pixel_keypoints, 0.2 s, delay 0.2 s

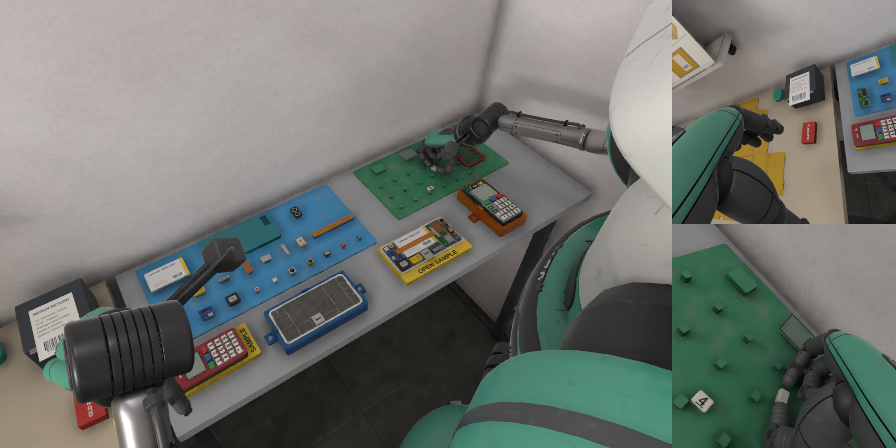R 242 -134 1187, 4 65 76, -69 -53 49, 8, tips 18 31 106, 18 63 108, 6 43 73, -10 40 64, -21 40 57. L -202 156 500, 3 66 75, 83 40 -39, 96, tips 15 12 123, 21 -106 124, 4 -106 125, -12 -107 122, -28 -104 102. Base. Camera 812, -3 -66 -75

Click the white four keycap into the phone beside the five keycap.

R603353490602417489591408492t500501500i500499500m500501501r500500502l500500502 L259633500 B500500500
